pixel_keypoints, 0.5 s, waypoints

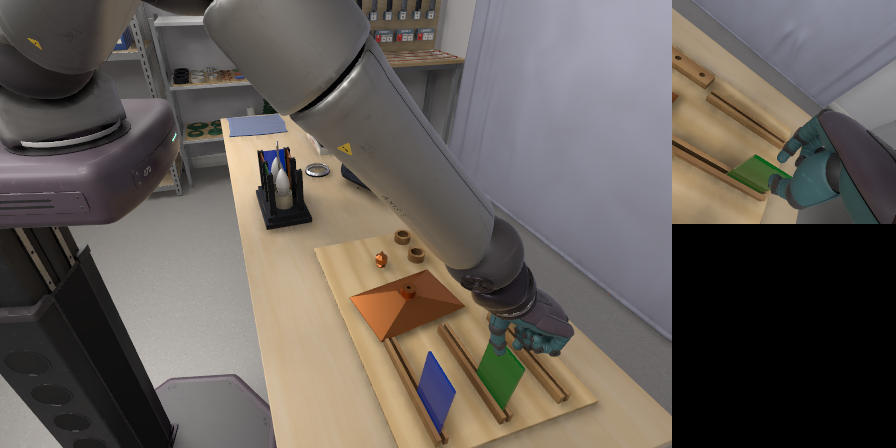R 249 173 529, -1 83 56, 95 -16 25, 6, tips 15 32 124, 15 62 126, 6 43 74, -9 40 66, -21 39 59. Base. Camera 578, 1 -83 -56

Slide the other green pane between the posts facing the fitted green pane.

R694601521662692520674686518t500503500i500497500m500500500l500500500 B499500500
